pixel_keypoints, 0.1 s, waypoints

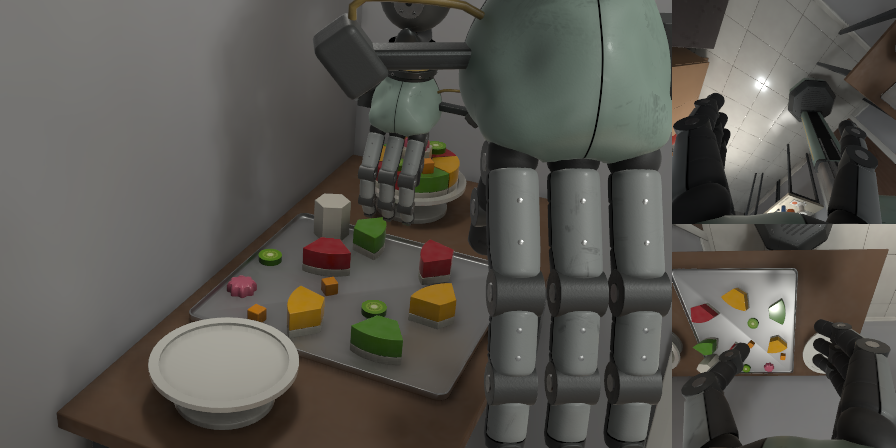R 76 -38 1103, -4 88 48, -36 43 -83, 75, tips 0 -50 145, 23 42 146, 0 42 146, -23 42 146. L 82 37 414, -4 88 48, -6 -48 88, 126, tips 0 76 145, 23 -74 147, 0 -74 147, -23 -74 147. Base. Camera 741, 4 -88 -47

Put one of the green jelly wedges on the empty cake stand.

R569335525571451520550496528t500507500i500498500m500498500r500498500 L727234498651507498729789497 B500500500
